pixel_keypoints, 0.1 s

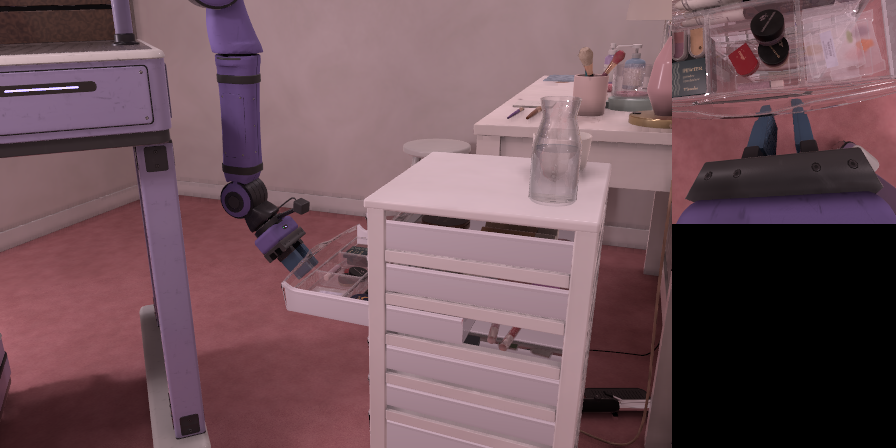R -64 87 1230, 65 76 0, -37 31 -88, 22. Camera 504, -3 -95 -32

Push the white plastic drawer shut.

R448504488492564483486573487
